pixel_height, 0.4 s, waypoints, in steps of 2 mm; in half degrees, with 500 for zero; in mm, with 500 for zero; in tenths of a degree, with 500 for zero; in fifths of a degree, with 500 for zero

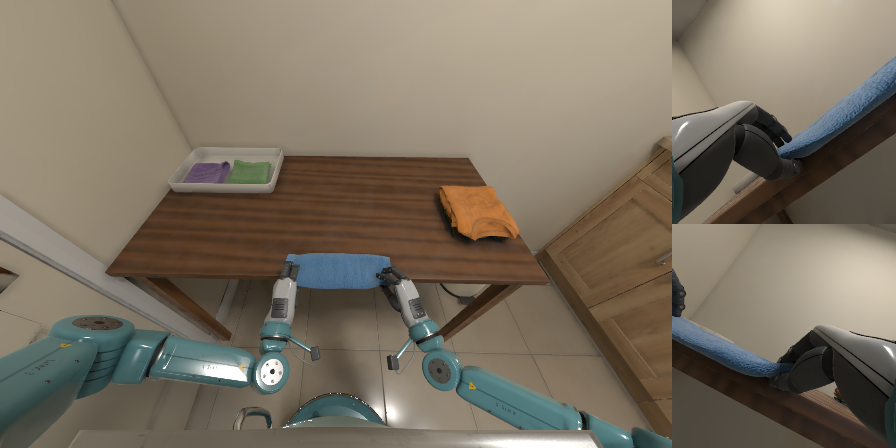R 121 540 281, -41 52 75, 1 -82 57, 4, tips 15 37 126, 21 55 127, 5 57 126. L -108 538 288, 3 57 82, 1 82 -57, 30, tips 15 -24 124, 21 -68 125, 4 -69 125. Base. Head 0 49. Camera 1353, 0 75 66, 100 0 0

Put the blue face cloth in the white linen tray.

R381279406499500500496t502525491i498482493m500490496 L295277406500500500481t500491500i500509500m500511500 B500500500 E501500
